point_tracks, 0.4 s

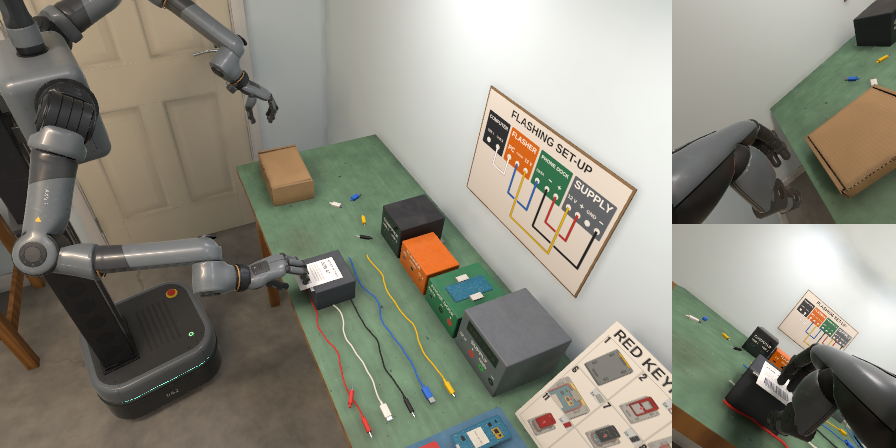R -110 138 1172, 51 47 73, 77 -62 -14, 36, tips 17 20 123, 26 73 125, 6 73 124, -15 73 121. L -252 -357 1572, -6 74 67, -94 18 -28, 40, tips 17 -19 123, 26 -75 125, 6 -75 125, -15 -76 121. Base. Camera 990, 0 -73 -68
0: (261.9, 258.3, 1.085)
1: (283.0, 284.5, 1.176)
2: (299.8, 271.1, 1.168)
3: (0.017, 0.020, 0.123)
4: (0.026, 0.073, 0.125)
5: (0.006, 0.073, 0.124)
6: (-0.015, 0.073, 0.121)
10: (258.8, 84.2, 1.492)
11: (251.9, 118.6, 1.563)
12: (269.3, 116.5, 1.580)
13: (0.017, -0.019, 0.123)
14: (0.026, -0.075, 0.125)
15: (0.006, -0.075, 0.125)
16: (-0.015, -0.076, 0.121)
base: (0.000, 0.000, 0.000)

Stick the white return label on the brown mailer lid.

0: (273.2, 255.6, 1.100)
1: (294.6, 280.7, 1.190)
2: (308.6, 269.6, 1.183)
3: (0.017, 0.025, 0.123)
4: (0.026, 0.068, 0.124)
5: (0.006, 0.068, 0.124)
6: (-0.014, 0.067, 0.121)
10: (258.8, 84.3, 1.491)
11: (251.8, 118.6, 1.563)
12: (269.3, 116.6, 1.580)
13: (0.017, -0.018, 0.123)
14: (0.026, -0.074, 0.125)
15: (0.006, -0.074, 0.124)
16: (-0.016, -0.075, 0.121)
